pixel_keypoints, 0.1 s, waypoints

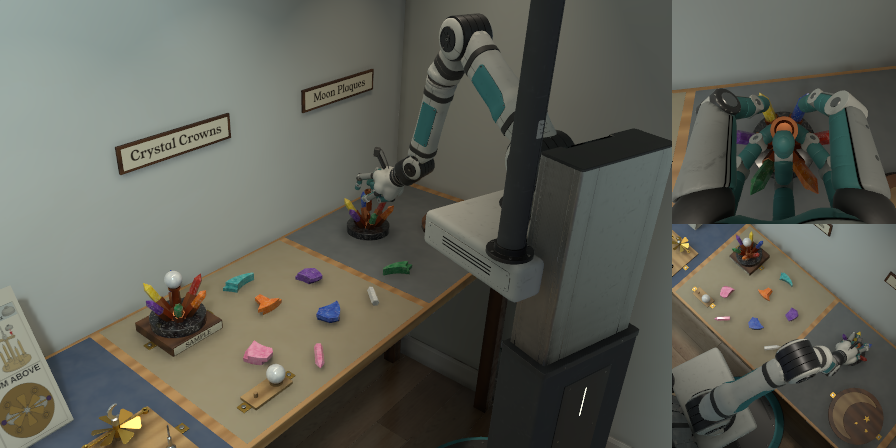R 102 -91 1991, -50 29 82, 78 55 29, 35, tips 0 -41 147, 38 -12 147, 10 11 147, 12 -17 103, -13 -5 147. Camera 1776, 1 -88 -47

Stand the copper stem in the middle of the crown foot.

R554437501527451502537462499t500500501i500500500m492492494r500500501l510506494
